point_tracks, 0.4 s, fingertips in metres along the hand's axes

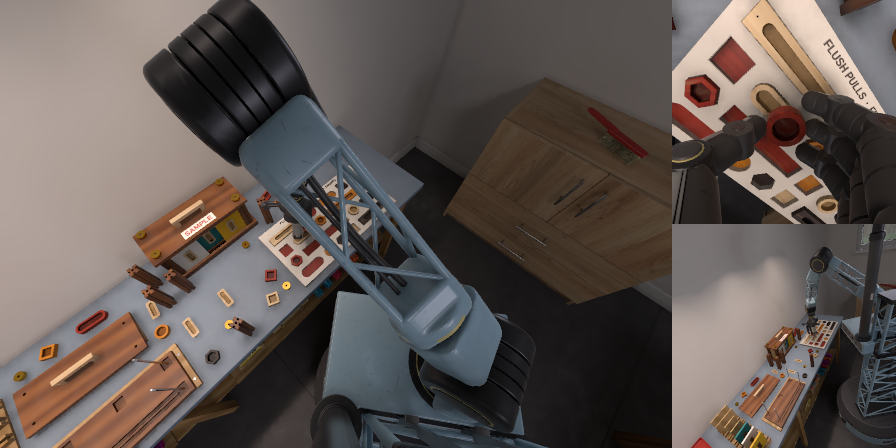R -123 4 982, 0 49 87, -3 -87 49, 37, tips 0 -29 175, 30 25 177, 0 31 178, -30 25 177. Base. Camera 1722, 0 -49 -87
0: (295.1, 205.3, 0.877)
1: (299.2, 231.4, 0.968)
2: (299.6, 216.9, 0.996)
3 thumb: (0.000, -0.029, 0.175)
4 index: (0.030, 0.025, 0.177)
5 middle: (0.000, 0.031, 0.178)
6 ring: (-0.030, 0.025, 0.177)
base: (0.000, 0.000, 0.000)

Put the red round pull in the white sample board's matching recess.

0: (305.7, 186.9, 0.937)
1: (308.5, 211.2, 1.032)
2: (308.9, 201.4, 1.052)
3 thumb: (0.000, -0.024, 0.174)
4 index: (0.030, 0.026, 0.177)
5 middle: (0.000, 0.024, 0.177)
